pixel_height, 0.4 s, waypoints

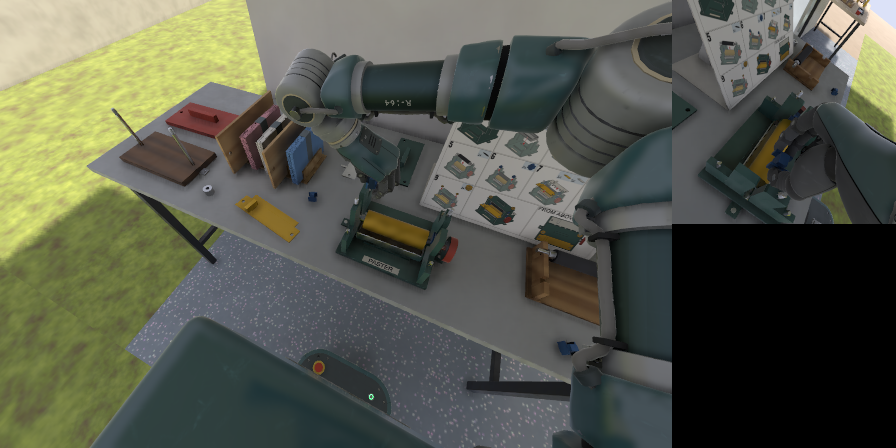R 76 360 346, 4 99 16, 96 0 -27, 19, tips 15 29 125, 21 63 126, 4 63 126, -13 57 121, -27 59 110. Base. Head 25 57. Camera 547, 0 84 55, 100 0 0

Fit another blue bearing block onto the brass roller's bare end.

R361180178501517500496t499503500i500498499m500499499r500500500l500500500 B501499500
